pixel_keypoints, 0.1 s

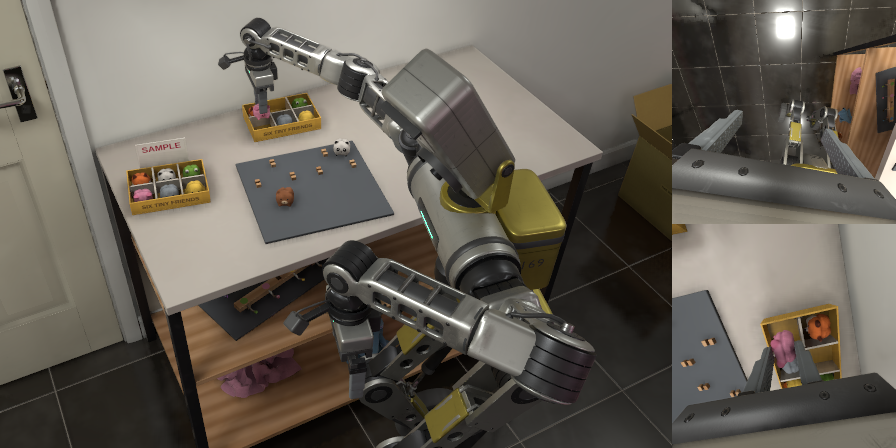R -196 -313 1960, -1 72 70, -33 -66 67, 30. L 18 211 1168, -1 72 69, -21 -68 70, 110. Base. Camera 2028, 1 -72 -69

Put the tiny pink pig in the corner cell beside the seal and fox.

R422275509427340510422326507 L512626500 B500500500
